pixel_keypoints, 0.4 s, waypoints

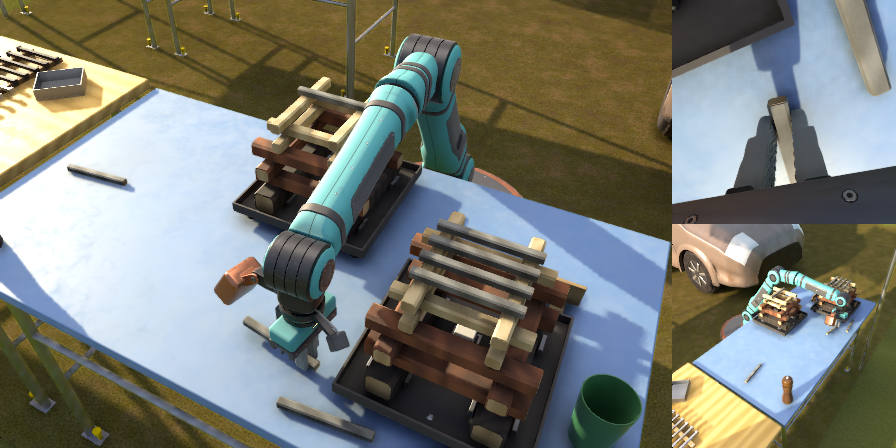R -49 222 965, 1 73 68, -60 55 -58, 14. Base. Camera 849, -1 -73 -68

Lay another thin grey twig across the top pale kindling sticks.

R475482473483556474472573476 B500500500
